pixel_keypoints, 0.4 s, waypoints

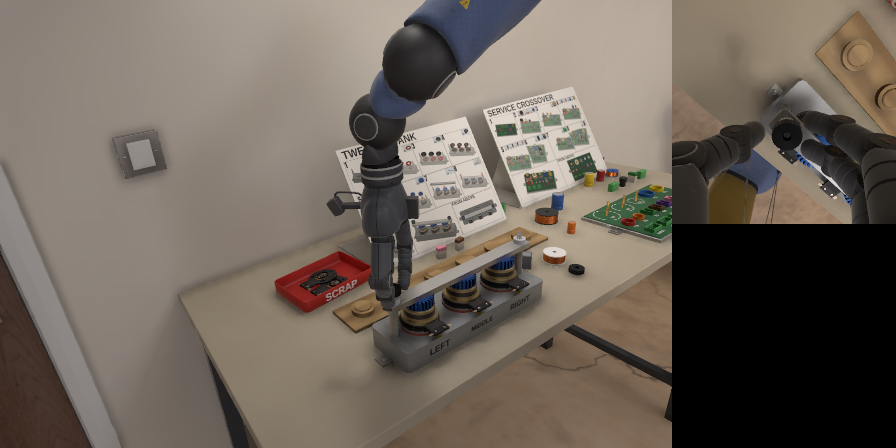R 88 100 705, 12 91 40, 30 -42 86, 36, tips 0 -30 177, 15 28 178, -15 28 178. Base. Camera 1382, -11 -91 -40

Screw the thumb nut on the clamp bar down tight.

R548489499561604499547580501t500500500i500500500m500500500 B500500500
